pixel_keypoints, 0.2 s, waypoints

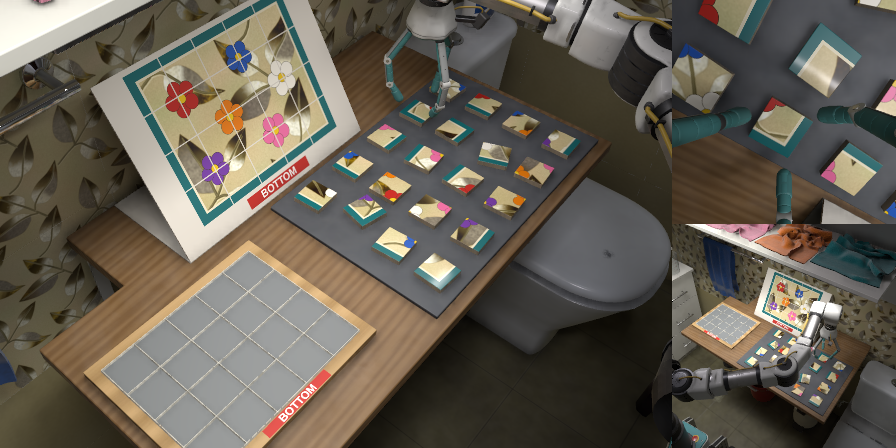R 161 -234 1302, -1 68 74, -62 58 -53, 69, tips 0 -41 200, 36 21 200, -36 21 200. Base. Camera 859, 1 -67 -74

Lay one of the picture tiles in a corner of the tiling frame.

R593227504600291505571328504t500500500i500500500m500500500 B500500500
